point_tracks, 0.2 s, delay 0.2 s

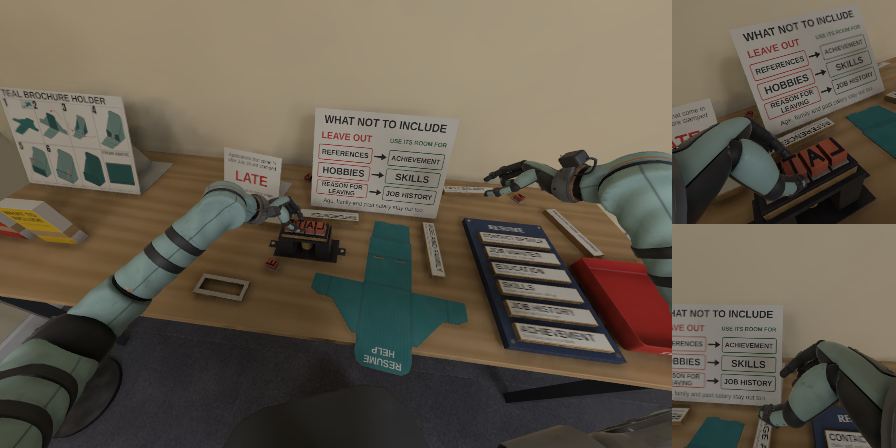R 337 -85 493, -67 25 70, 40 -68 62, 27, tips 13 12 104, 13 66 106, 5 37 62. L -95 -3 584, 51 61 61, -12 75 -65, 14, tips 14 -19 104, 13 -54 105, 5 -38 52. Base. Camera 1343, 3 -66 -75
0: (564.9, 159.9, 0.409)
1: (489.3, 190.4, 0.479)
2: (488.7, 178.2, 0.508)
3: (0.013, 0.012, 0.104)
4: (0.013, 0.066, 0.106)
5: (0.005, 0.037, 0.062)
10: (266.1, 189.6, 0.511)
11: (296.8, 227.0, 0.572)
12: (299.8, 217.1, 0.595)
13: (0.014, -0.019, 0.104)
14: (0.013, -0.054, 0.105)
15: (0.005, -0.038, 0.052)
base: (0.000, 0.000, 0.000)

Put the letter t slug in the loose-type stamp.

0: (564.8, 159.9, 0.409)
1: (489.3, 190.5, 0.479)
2: (488.8, 178.2, 0.508)
4: (0.013, 0.067, 0.105)
10: (266.4, 190.2, 0.512)
11: (297.0, 227.7, 0.573)
12: (300.1, 217.3, 0.597)
13: (0.014, -0.018, 0.104)
14: (0.013, -0.055, 0.105)
